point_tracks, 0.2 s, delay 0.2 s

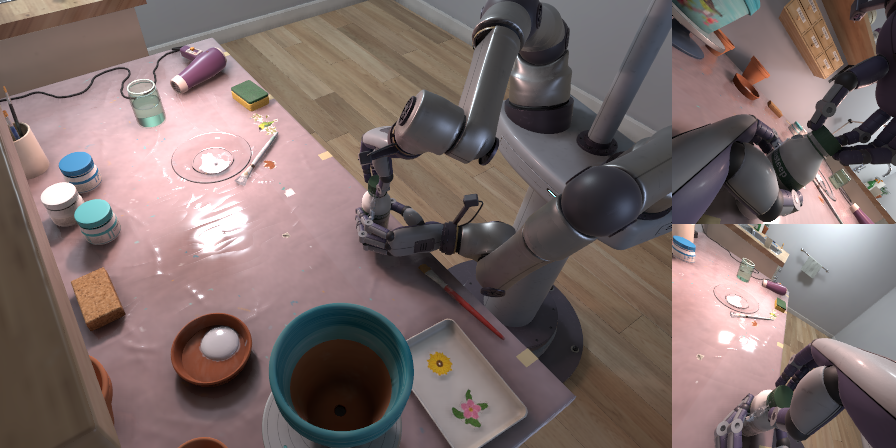R 75 -79 924, -1 66 75, -33 -71 63, 28, tips 17 28 136, 24 70 138, 5 74 137, -13 67 134. L 72 -29 990, -66 -52 54, 75 -50 43, 42, tips 17 -19 137, 25 -78 138, 5 -79 137, -14 -81 134. Camera 779, 0 -67 -74
0: (380.0, 130.1, 0.835)
1: (379.7, 189.7, 0.909)
2: (370.2, 173.2, 0.939)
3: (0.017, 0.028, 0.136)
4: (0.024, 0.070, 0.138)
5: (0.005, 0.074, 0.137)
6: (-0.013, 0.067, 0.134)
10: (414.7, 240.9, 0.926)
11: (381.2, 201.3, 1.004)
12: (359.2, 216.3, 0.977)
13: (0.017, -0.019, 0.137)
14: (0.025, -0.078, 0.138)
15: (0.005, -0.079, 0.137)
16: (-0.014, -0.081, 0.134)

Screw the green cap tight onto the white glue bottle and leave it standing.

0: (379.8, 130.0, 0.835)
1: (378.2, 187.1, 0.914)
2: (371.6, 175.7, 0.935)
3: (0.020, 0.059, 0.125)
4: (0.023, 0.054, 0.132)
5: (0.005, 0.059, 0.132)
6: (-0.014, 0.068, 0.134)
10: (414.5, 241.1, 0.926)
11: (378.6, 203.2, 1.001)
12: (361.7, 214.8, 0.980)
13: (0.020, -0.055, 0.126)
14: (0.023, -0.056, 0.132)
15: (0.005, -0.067, 0.134)
16: (-0.015, -0.076, 0.133)
